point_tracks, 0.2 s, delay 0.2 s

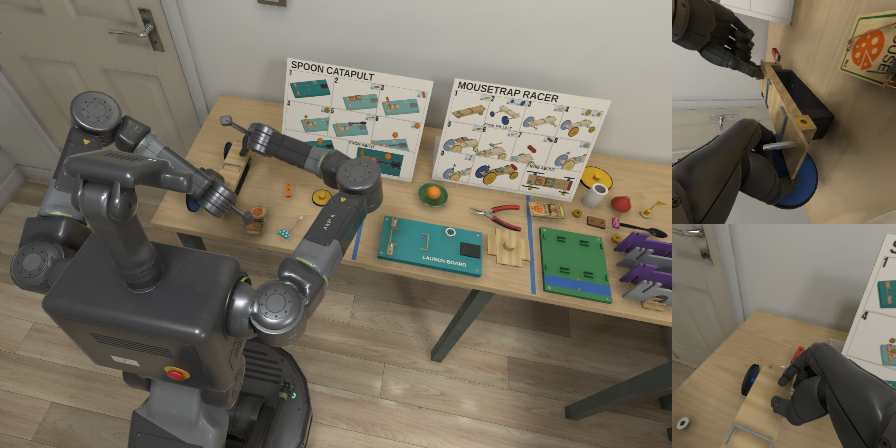R -273 -224 1275, -51 39 76, 20 -81 55, 7, tips 15 30 124, 16 61 126, 6 44 75, -10 40 66, -21 39 59. L -381 -82 1205, -69 28 67, -20 81 -55, 14, tips 16 -27 124, 16 -68 125, 6 -44 67, -10 -41 60, -22 -40 54. Base. Camera 1023, 2 -56 -83
0: (258.6, 124.9, 1.183)
1: (241.9, 151.1, 1.267)
2: (244.8, 144.6, 1.282)
3: (0.015, 0.030, 0.124)
4: (0.016, 0.061, 0.126)
5: (0.006, 0.044, 0.075)
6: (-0.010, 0.040, 0.066)
7: (-0.021, 0.039, 0.059)
10: (221.4, 179.3, 1.125)
11: (197.1, 198.7, 1.195)
12: (201.7, 189.3, 1.214)
13: (0.016, -0.027, 0.124)
14: (0.016, -0.068, 0.125)
15: (0.006, -0.044, 0.067)
16: (-0.010, -0.041, 0.060)
17: (-0.022, -0.040, 0.054)
base: (0.000, 0.000, 0.000)

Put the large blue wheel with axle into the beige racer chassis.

0: (258.7, 125.7, 1.186)
1: (242.3, 151.7, 1.271)
2: (245.0, 145.6, 1.284)
3: (0.012, 0.031, 0.124)
4: (0.015, 0.062, 0.125)
6: (-0.010, 0.041, 0.066)
10: (220.0, 171.7, 1.100)
11: (196.6, 193.1, 1.172)
12: (201.4, 183.5, 1.191)
13: (0.015, -0.026, 0.125)
15: (0.006, -0.044, 0.071)
16: (-0.010, -0.041, 0.063)
17: (-0.021, -0.039, 0.059)
